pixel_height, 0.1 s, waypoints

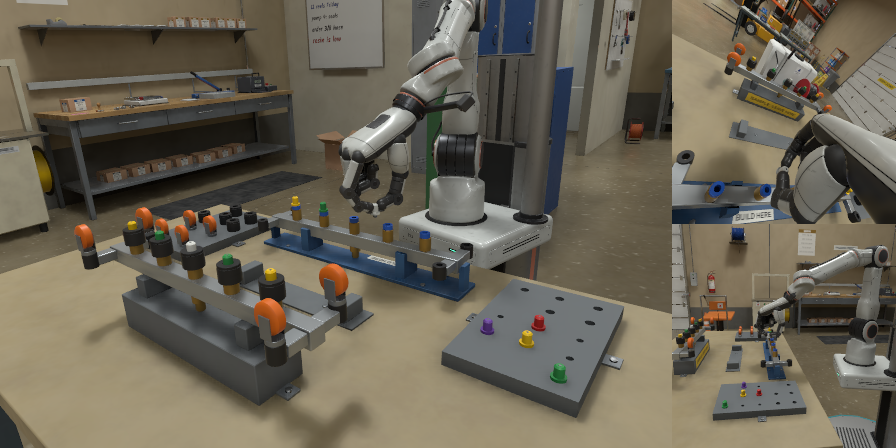R 56 277 838, -6 100 -3, -90 -6 -42, 0, tips 25 51 154, 26 79 156, 9 64 89, -14 60 80, -31 59 72. Base. Camera 402, -2 33 94, 100 5 0

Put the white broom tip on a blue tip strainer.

R352206122499500502500t501506497i501493496m500500500r500500500l501500500 B500500500
